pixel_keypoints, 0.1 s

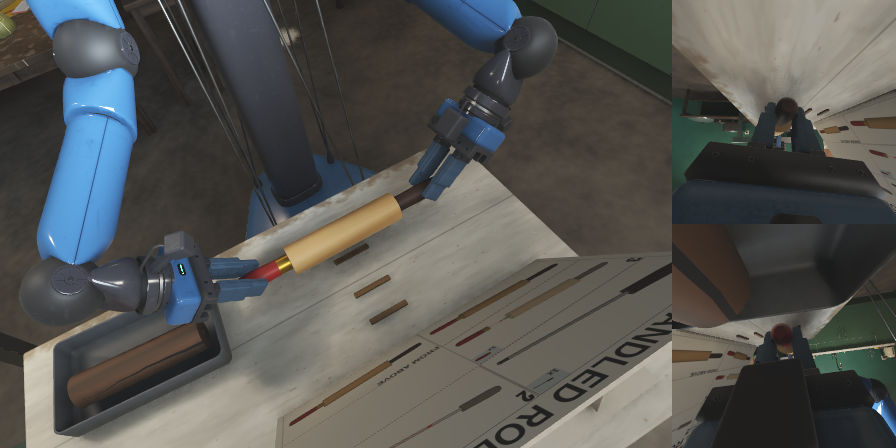R -121 77 563, 75 3 66, -46 -69 55, 25. L 140 -60 608, -49 77 41, 44 63 -64, 25. Base. Camera 541, -14 -54 -83

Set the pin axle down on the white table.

R331588501418586516414570490 L636340505592447516584436490 B500500500
